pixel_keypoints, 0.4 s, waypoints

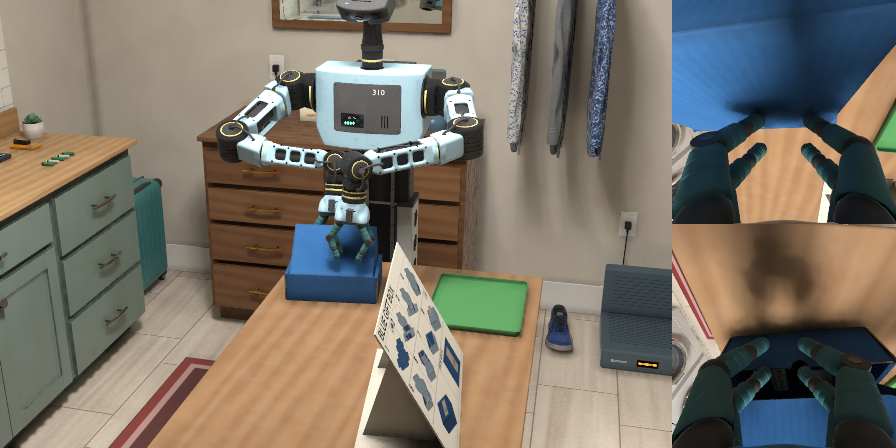R -9 56 2357, -6 100 5, 98 7 -20, 29, tips 19 -23 131, 19 22 131, -19 23 131, -19 -23 131. L 33 72 2196, -7 96 28, 97 13 -18, 39, tips 18 27 131, 19 -27 131, -19 -27 131, -19 28 131. Base. Camera 1842, -1 -93 -36

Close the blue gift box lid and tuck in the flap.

R498461501485527501505529500t500500500i500501500m500500500r500500500 L517480507527552507501546508t500500500i500500501m500500501r500500501 B500500500
